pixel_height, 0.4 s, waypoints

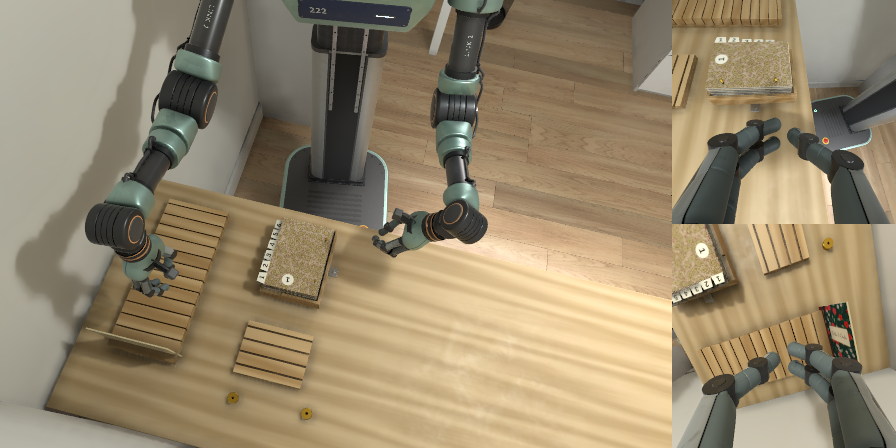R -302 1018 347, 8 100 -4, -48 1 -88, 8, tips 0 -13 145, 12 12 146, -12 12 147. L 163 1096 485, -58 79 20, 33 0 95, 6, tips 0 12 145, 12 -11 147, -12 -11 146. Base. Camera 1245, 4 90 42, 100 -5 0

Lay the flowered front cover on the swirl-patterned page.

R146284239492482515499t500501500i500500500m500500500 L382235149t500500500i500501500m500501500 B500500500
